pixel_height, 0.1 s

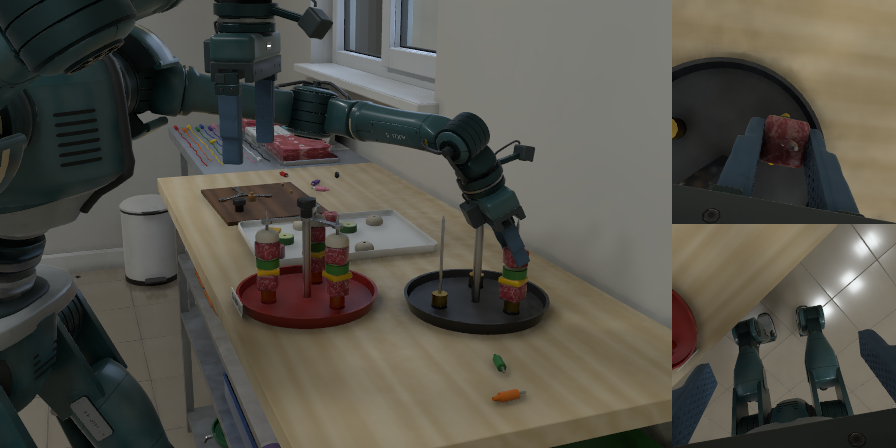R -96 166 840, 0 100 0, -19 0 -98, 110. L 281 392 1106, 46 88 10, 20 1 -98, 30. Base. Camera 499, 0 30 95, 100 0 0

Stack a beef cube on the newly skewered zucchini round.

L514253106500500500512 B500500500
